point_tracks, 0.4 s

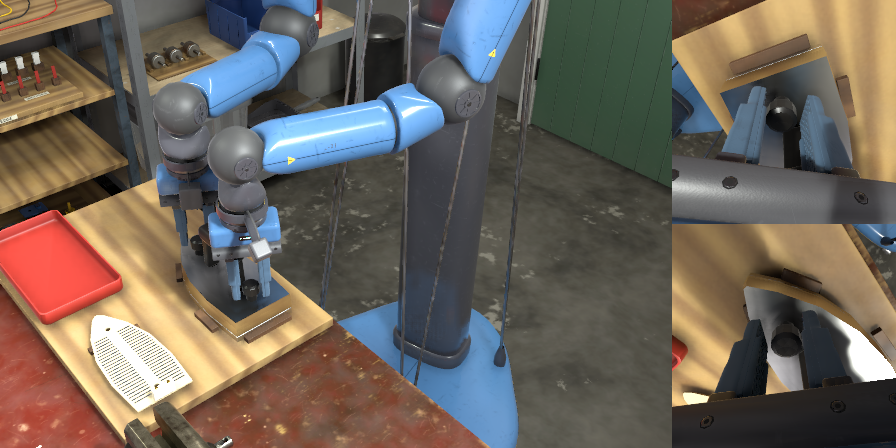R -220 16 1262, 1 81 59, 99 -10 13, 32. L -125 91 1159, 1 80 59, -99 11 -12, 31. Base. Camera 1623, -1 -81 -59
0: (187.6, 168.8, 1.191)
1: (180.1, 234.6, 1.259)
2: (212.9, 231.2, 1.266)
10: (242.5, 218.9, 1.088)
11: (231.8, 287.4, 1.156)
12: (266.9, 283.3, 1.162)
base: (0.000, 0.000, 0.000)

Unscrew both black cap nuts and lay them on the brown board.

0: (188.2, 168.5, 1.191)
1: (185.8, 233.4, 1.260)
2: (208.4, 231.8, 1.263)
10: (242.8, 219.4, 1.088)
11: (237.6, 286.9, 1.158)
12: (261.8, 284.8, 1.161)
